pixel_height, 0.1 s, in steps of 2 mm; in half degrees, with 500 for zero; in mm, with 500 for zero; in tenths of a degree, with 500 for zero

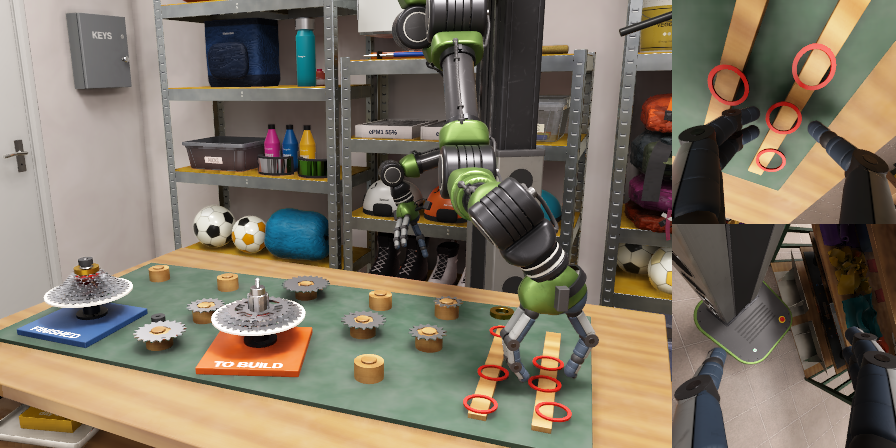R 219 508 1702, 8 82 -56, -58 -42 -70, 126, tips 0 -75 146, 12 74 147, -12 74 147. L 290 409 770, -1 100 0, 100 1 -1, 53, tips 0 35 145, 12 -34 147, -12 -35 146. Base. Camera 1352, 0 24 97, 100 2 0

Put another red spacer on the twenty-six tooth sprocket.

R412247422i500500500m500500500 L545368470500500500498t500498500i500501500m500501500 B500500500
